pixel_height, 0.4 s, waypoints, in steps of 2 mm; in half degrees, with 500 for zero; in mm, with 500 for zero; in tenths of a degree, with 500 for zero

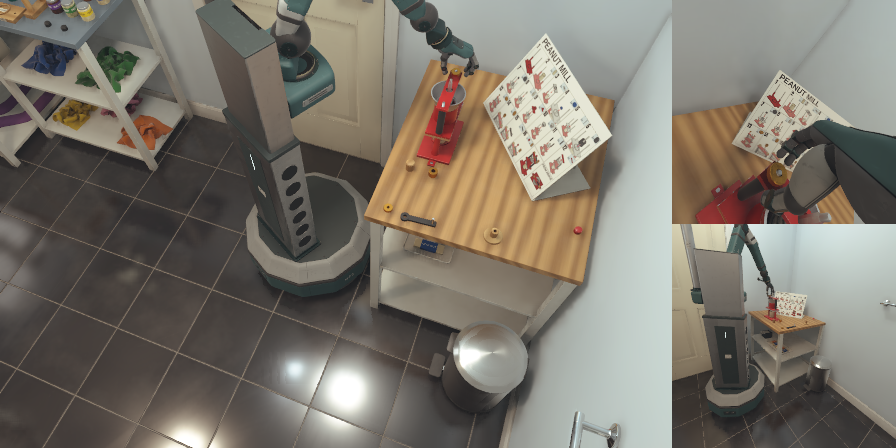R 299 1119 1185, 1 100 4, 100 0 -8, 46, tips 15 16 125, 24 78 125, 6 77 125. Base. Camera 2125, -5 86 51, 100 6 0

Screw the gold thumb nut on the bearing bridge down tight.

R451065503495489500501t500500500i500501500m500500500 B500500500
